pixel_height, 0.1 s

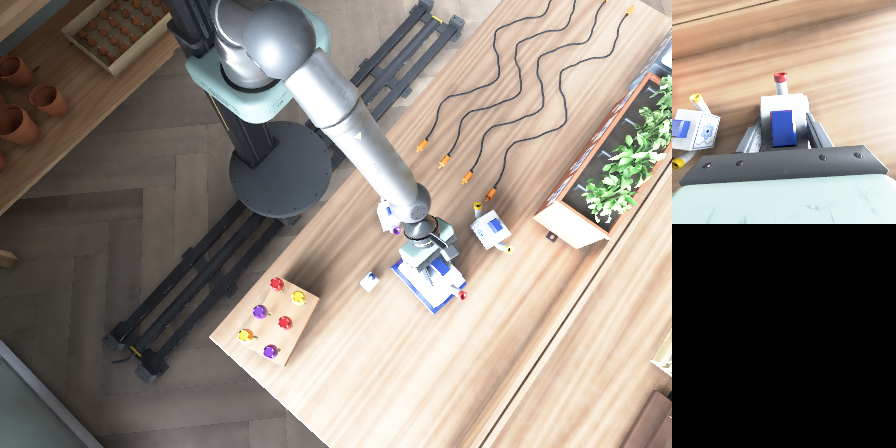R 216 931 153, 39 80 -45, -75 0 -66, 56. Base. Camera 1038, -1 96 27, 100 1 0

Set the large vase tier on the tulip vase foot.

R438271106500500500518
